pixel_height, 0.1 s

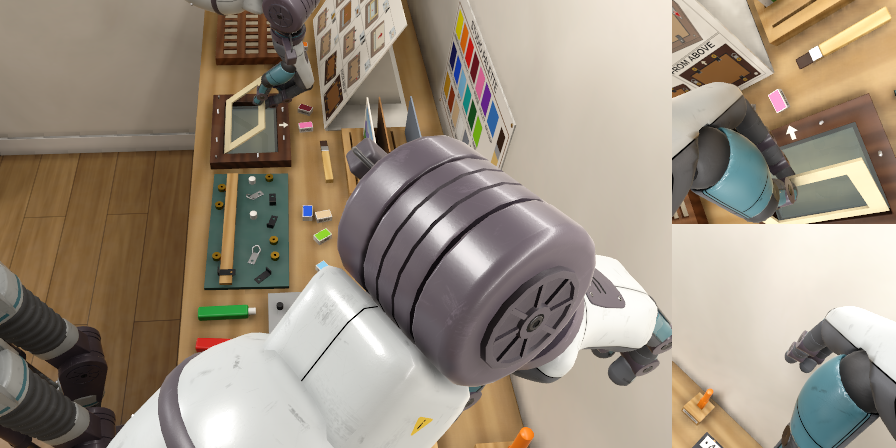R 163 447 232, 0 100 0, 94 0 34, 119, tips 21 -14 152, 30 130 154, 6 130 155. L -116 896 1086, -67 74 0, -69 -62 -36, 0, tips 21 -50 152, 25 -66 155, 9 -56 79. Base. Camera 988, 3 76 64, 100 -4 0

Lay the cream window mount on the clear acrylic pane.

R532376541 L262101086498500499500t505471487i505530485m500500500 B500500500
